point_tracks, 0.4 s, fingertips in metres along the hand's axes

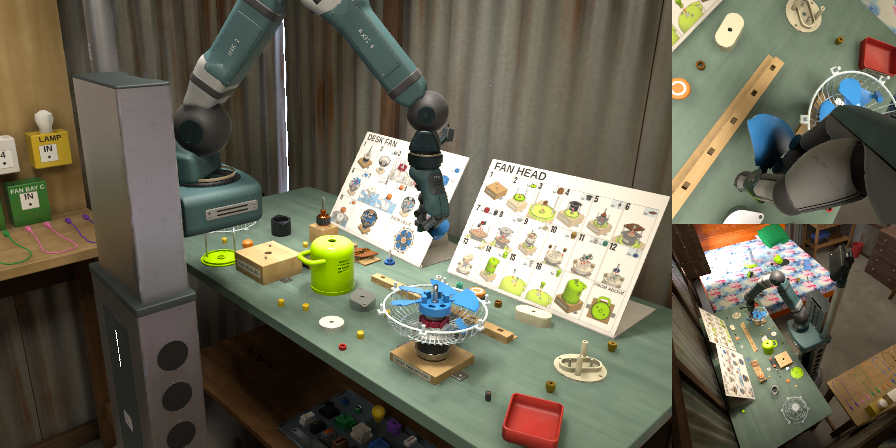R 161 4 1215, -33 58 74, 44 79 -43, 0, tips 42 34 123, 20 42 116, 5 40 64. Base. Camera 615, 0 -94 -33
0: (442.7, 187.3, 1.125)
1: (412.9, 220.8, 1.219)
2: (417.8, 228.7, 1.210)
3 thumb: (0.042, 0.034, 0.123)
4 index: (0.020, 0.042, 0.116)
5 middle: (0.005, 0.040, 0.064)
base: (0.000, 0.000, 0.000)

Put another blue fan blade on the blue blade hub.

0: (428.9, 204.3, 1.020)
1: (423.1, 237.1, 1.126)
2: (423.4, 246.3, 1.115)
3 thumb: (0.039, 0.037, 0.123)
4 index: (0.020, 0.041, 0.116)
5 middle: (0.006, 0.040, 0.064)
